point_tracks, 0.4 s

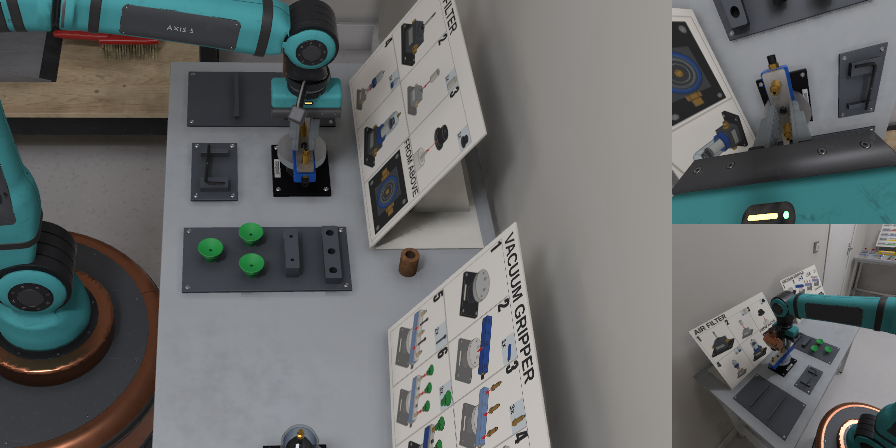R -54 -138 1830, -6 67 74, -100 1 -9, 17. Camera 1370, 7 -67 -74
0: (305.8, 85.4, 1.741)
1: (313.8, 140.3, 1.832)
2: (291.3, 140.3, 1.828)

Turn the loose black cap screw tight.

0: (306.5, 85.6, 1.741)
1: (309.3, 134.4, 1.841)
2: (296.3, 146.6, 1.819)
